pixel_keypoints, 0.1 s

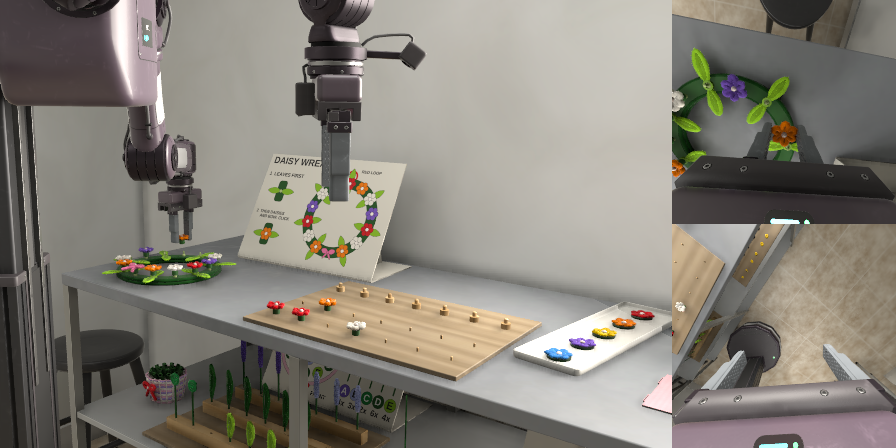R -2 -47 813, -1 98 18, 9 18 -98, 110. L -395 33 1807, -1 98 18, 55 -15 82, 34. Base. Camera 434, 1 -98 -18

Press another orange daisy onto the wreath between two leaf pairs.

R499279500493428500503449500 L345453500354521498340525502 B500500500
